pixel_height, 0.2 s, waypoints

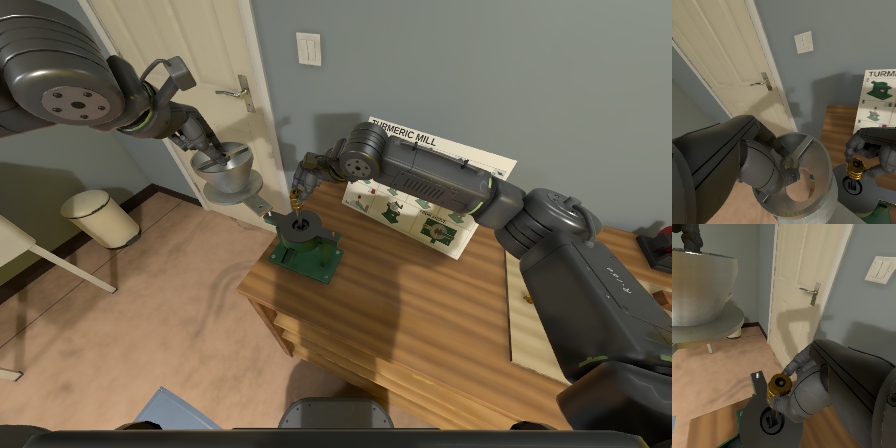R -87 349 388, -50 85 -18, -37 -2 93, 11, tips 10 24 103, 12 56 105, 6 38 52, -9 36 47, -18 35 43. L -197 223 349, 35 93 13, 34 0 -94, 8, tips 13 -25 104, 13 -53 105, 6 -38 52, -8 -36 47, -18 -35 43. Base. Head 0 49. Camera 599, 0 76 66, 100 0 0

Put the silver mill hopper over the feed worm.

R298207207499499498489t508537481i509460476m500500500r500499500l500500500 L220154377500500500492t505462478i509540474m500500500r500501501l500500500 B500500500 E500500
